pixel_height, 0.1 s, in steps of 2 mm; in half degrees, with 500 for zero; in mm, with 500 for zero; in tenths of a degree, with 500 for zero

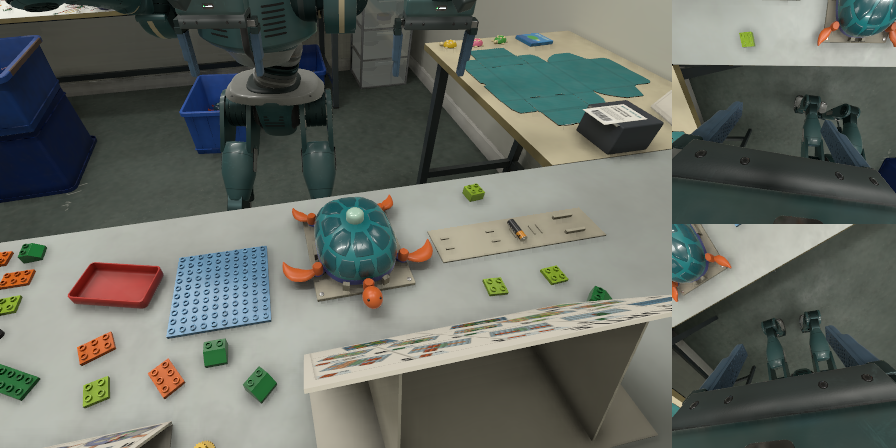R -204 265 673, 0 100 0, -100 0 3, 110. L 169 278 690, 0 100 0, -100 0 3, 110. Base. Camera 1316, -1 71 71, 100 2 0

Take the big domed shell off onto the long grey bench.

R226067526 L427067519 B502501502
